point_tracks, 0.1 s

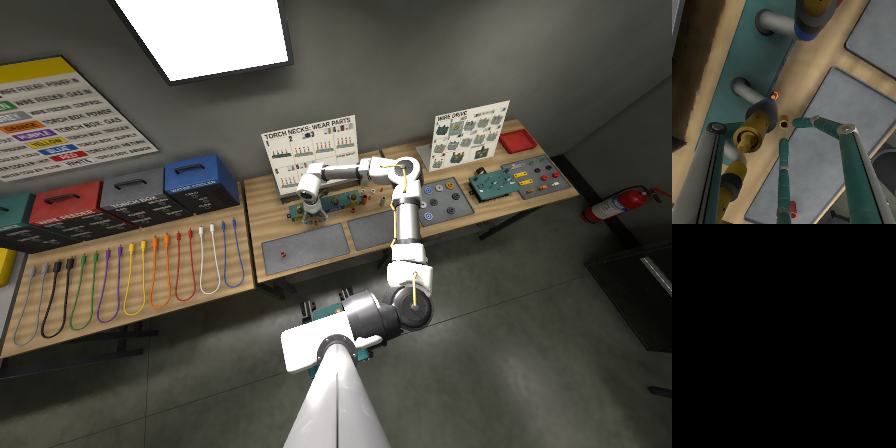R -104 -22 1120, 0 40 92, 22 90 -39, 30, tips 0 -21 199, 18 11 200, -18 10 199. Base. Camera 1079, 0 -40 -92
0: (312.0, 207.5, 1.010)
1: (313.3, 214.2, 1.130)
2: (315.2, 222.9, 1.111)
3: (0.000, -0.021, 0.199)
4: (0.018, 0.011, 0.200)
5: (-0.018, 0.010, 0.199)
base: (0.000, 0.000, 0.000)

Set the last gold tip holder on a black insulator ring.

0: (312.2, 208.0, 1.016)
1: (313.6, 214.7, 1.136)
2: (315.4, 223.4, 1.117)
4: (0.018, 0.011, 0.199)
5: (-0.019, 0.010, 0.199)
